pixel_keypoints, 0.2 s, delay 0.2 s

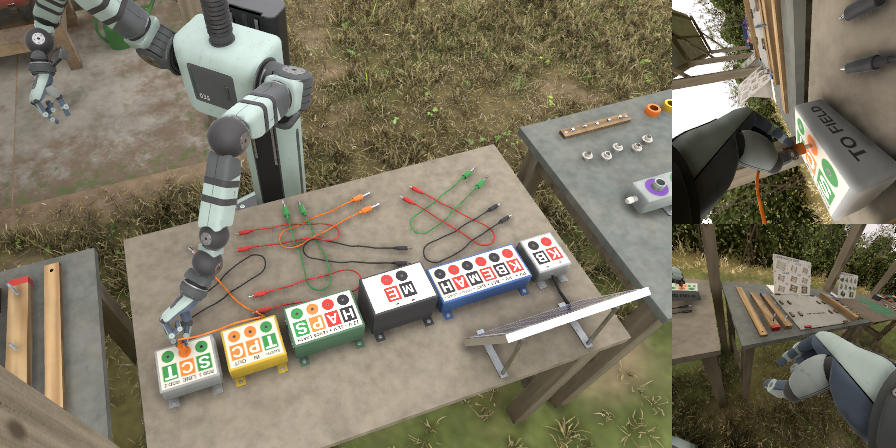R -760 -297 1429, 46 72 52, -53 69 -49, 14, tips 12 21 105, 13 58 105, 5 36 63, -9 34 56. L -365 278 1217, 17 98 14, 95 -20 24, 0, tips 11 -31 103, 14 -47 105, 6 -38 53, -9 -36 47. Base. Camera 1238, 0 -58 -81

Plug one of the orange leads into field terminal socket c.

R193282500232332501220345498t500500500i500500500m500500501r500501500 L334603500350673500342676500t505478491i505522489m500500500r500500500 B500500500
